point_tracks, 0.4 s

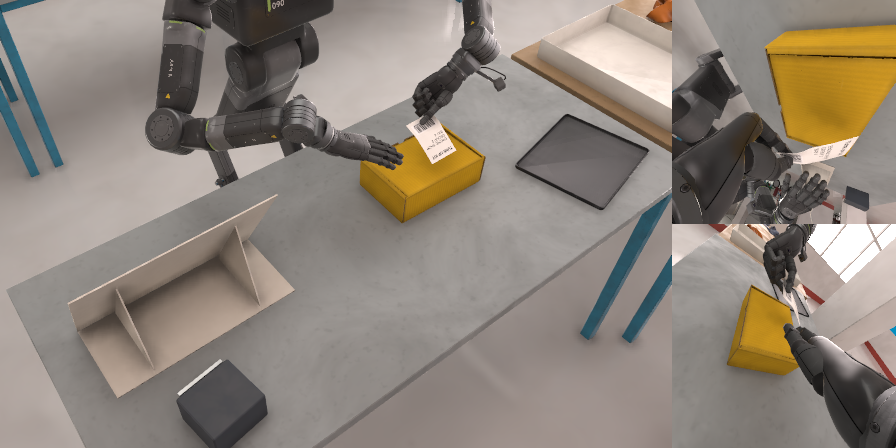R 46 -124 1467, 13 65 75, 96 -26 7, 30, tips 56 104 74, 27 144 97, 4 154 102, -17 145 98, -40 123 85. L 208 -248 1518, -52 78 -34, 41 -12 -90, 0, tips 14 -40 124, 18 -49 125, 6 -45 63, -10 -43 56, -22 -42 51. Base. Camera 1117, 1 -68 -73
0: (348.9, 130.5, 1.377)
1: (344.2, 172.5, 1.465)
2: (364.8, 167.0, 1.469)
3: (0.056, 0.104, 0.074)
4: (0.027, 0.144, 0.097)
5: (0.004, 0.154, 0.102)
6: (-0.017, 0.145, 0.098)
7: (-0.040, 0.123, 0.085)
10: (444.5, 85.2, 1.559)
11: (423.6, 119.3, 1.509)
12: (419.2, 121.5, 1.527)
13: (0.014, -0.040, 0.124)
14: (0.018, -0.049, 0.125)
15: (0.006, -0.045, 0.063)
16: (-0.010, -0.043, 0.056)
17: (-0.022, -0.042, 0.051)
base: (0.000, 0.000, 0.000)

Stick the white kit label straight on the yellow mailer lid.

0: (349.0, 130.6, 1.377)
1: (344.4, 172.6, 1.465)
2: (364.8, 167.2, 1.469)
3: (0.056, 0.104, 0.075)
4: (0.026, 0.143, 0.097)
5: (0.004, 0.153, 0.103)
10: (444.2, 94.1, 1.577)
11: (422.8, 127.2, 1.526)
12: (417.7, 128.6, 1.543)
13: (0.023, -0.057, 0.118)
14: (0.020, -0.033, 0.119)
